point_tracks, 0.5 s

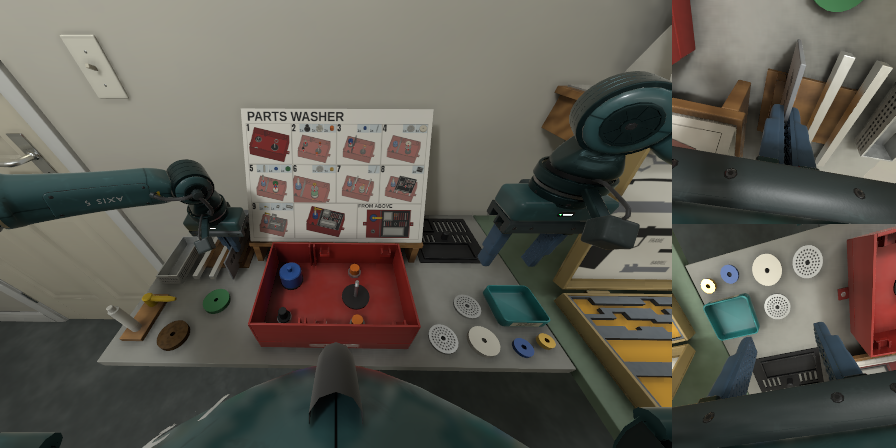R 269 51 352, 2 74 67, -100 0 3, 59. L -252 55 558, 1 61 79, -100 0 1, 3. Base. Head 0 42. Camera 479, 0 -74 -67
0: (557.8, 191.8, 0.271)
1: (533.7, 256.1, 0.351)
2: (482.0, 255.7, 0.353)
10: (211.9, 213.8, 0.463)
11: (228.4, 245.1, 0.558)
12: (237.8, 245.1, 0.558)
base: (0.000, 0.000, 0.000)
head: (0.000, 0.734)

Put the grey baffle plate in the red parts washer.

10: (203.5, 198.7, 0.433)
11: (223.2, 234.5, 0.528)
12: (231.7, 234.5, 0.528)
